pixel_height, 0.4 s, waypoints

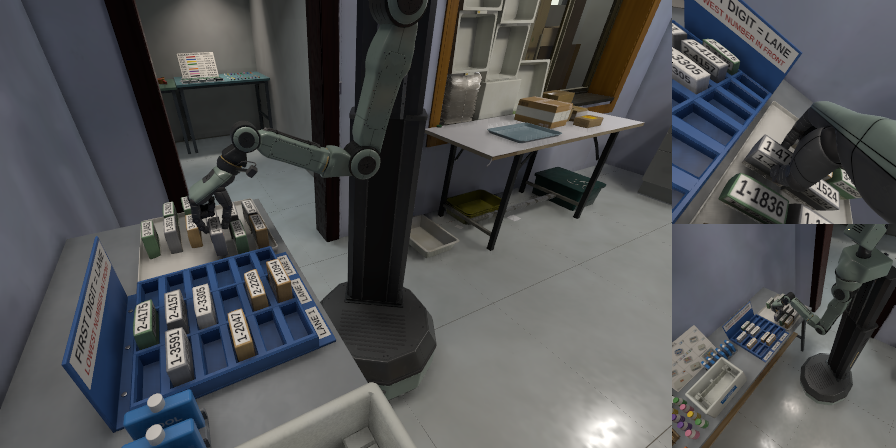R -342 485 757, 0 100 0, -91 0 -42, 15, tips 19 32 149, 20 80 150, 8 52 84, -13 49 75. Base. Camera 587, 0 54 84, 100 1 0

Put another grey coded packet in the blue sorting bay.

R203207177500500500485t501516496i502485496m500500494r500501496 B500500500
